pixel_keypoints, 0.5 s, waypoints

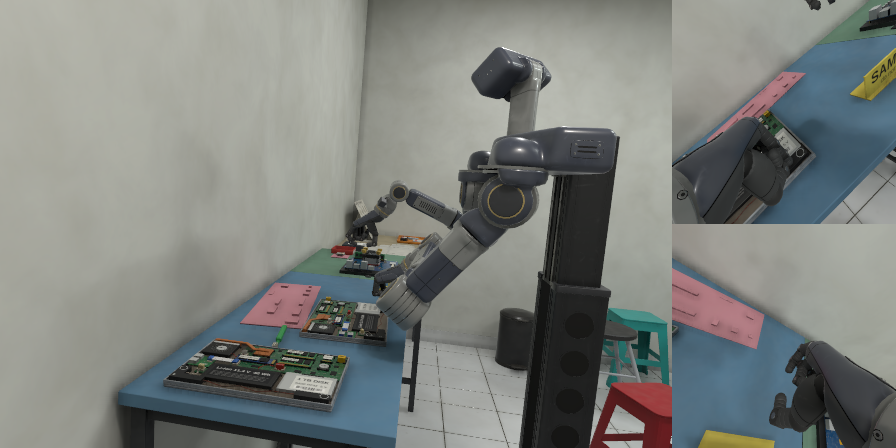R 90 82 1591, -6 99 11, -93 -10 36, 20, tips 17 23 107, 17 71 108, 7 44 74, -10 40 66, -21 40 59. L 144 232 1344, -14 95 28, 89 24 -40, 0, tips 21 -44 80, 17 -47 124, 6 -43 74, -10 -41 66, -22 -39 60. Base. Camera 404, 7 -99 -11

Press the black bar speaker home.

R527483500529535501521533499t500500500i500500500m500500499r500500500l499500500 L554571502t501499500i499499501m500500500r500500500l500500500 B500500500
